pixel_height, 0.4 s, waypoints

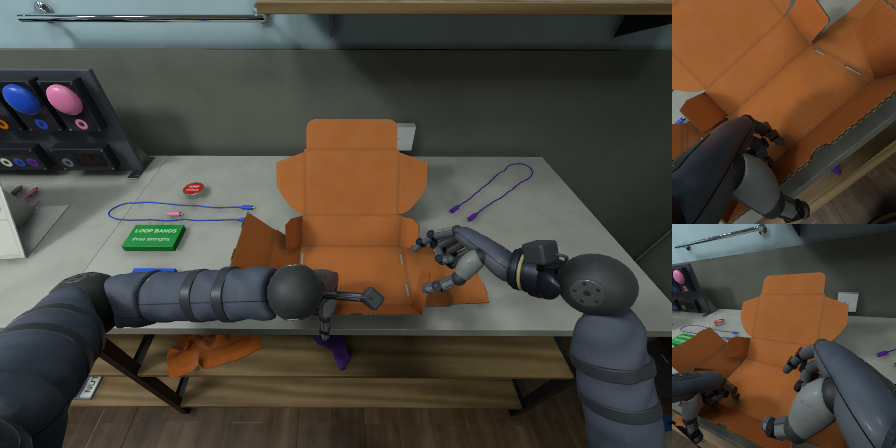R 151 410 307, -72 69 4, -7 -14 99, 41, tips 15 9 124, 15 85 126, 6 43 75, -9 40 66, -21 39 60. L -13 543 292, 6 99 -11, -14 -10 -99, 54, tips 15 0 125, 15 -94 125, 6 -44 74, -10 -40 66, -22 -39 60. Base. Head 10 45. Camera 564, 0 71 71, 100 0 0

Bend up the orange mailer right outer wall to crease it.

R454267165478518521505t500496500i500503500m500500500r500500500l500500500 L328314012495501501503t500500500i502497500m500500500r500500500l500500500 B500500500
